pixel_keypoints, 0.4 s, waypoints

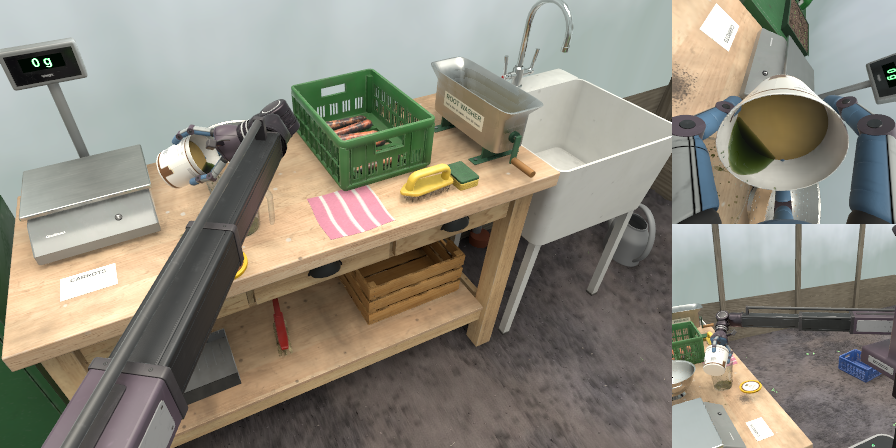R -342 -156 1153, -88 30 37, -16 -92 37, 99, tips 0 -59 147, 50 27 147, -49 26 147. Camera 1720, -3 -76 -65

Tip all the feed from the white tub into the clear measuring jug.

R400369493357420490357363484t500511500i484492499m521496498
